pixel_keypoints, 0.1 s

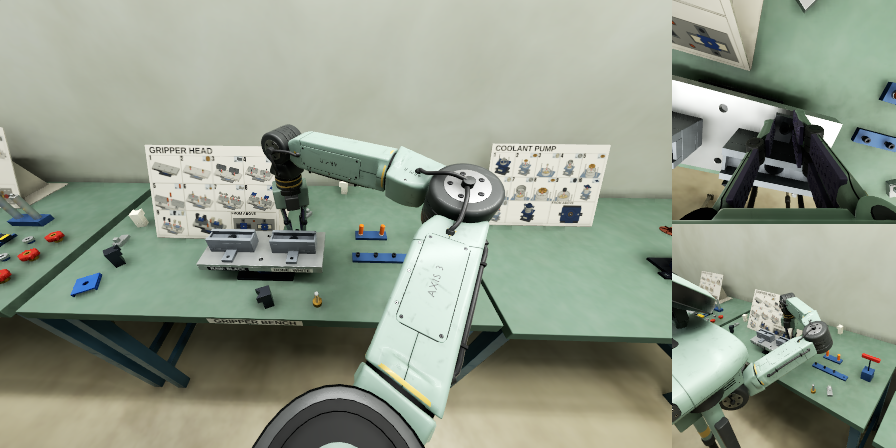R -114 13 646, 0 76 65, 97 -15 17, 22. Base. Head 1 41. Camera 539, 0 -76 -65

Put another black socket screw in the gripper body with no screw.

R453448488 B500500500
